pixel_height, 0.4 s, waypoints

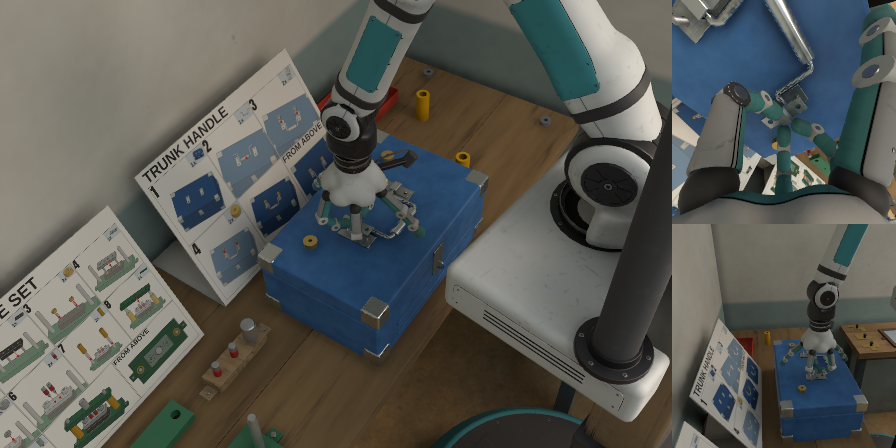R -20 1029 901, 0 100 0, -57 0 -82, 17, tips 0 -16 132, 105 -34 136, 10 14 132, -10 13 132, -104 -34 136. Base. Camera 1213, -4 75 66, 100 5 0

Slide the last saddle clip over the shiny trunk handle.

R356225180500500500486t500503498i500500500m499498498r502498498l500499500 B500500500
